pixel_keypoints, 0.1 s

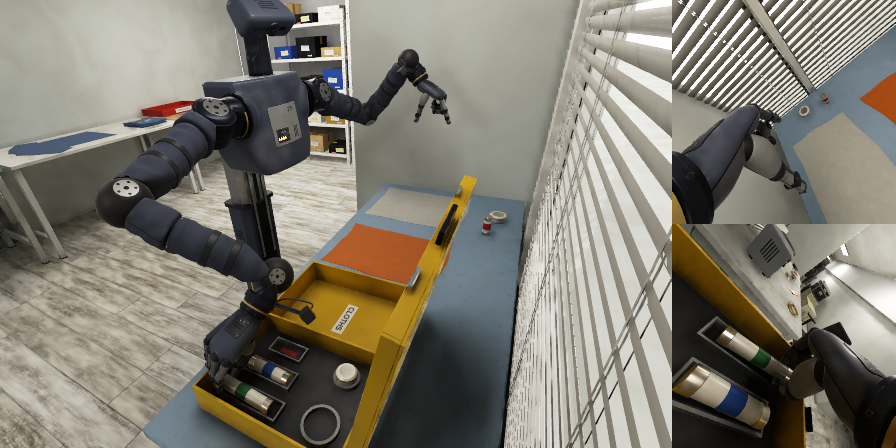R -213 305 656, -28 88 38, -47 22 -86, 11, tips 15 28 124, 15 63 125, 6 44 70, -10 40 62, -21 39 55. L 346 -373 1203, 7 87 48, -84 -21 50, 72, tips 15 12 123, 15 -106 124, 6 -44 75, -10 -40 66, -21 -39 60. Base. Camera 622, -7 -87 -48

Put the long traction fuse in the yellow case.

R405662495398727489390735503t501516495i502486495m500500497r500500497l501501499 L597291500583343498606345503t500500500i500500500m500501500r500500500l500500501
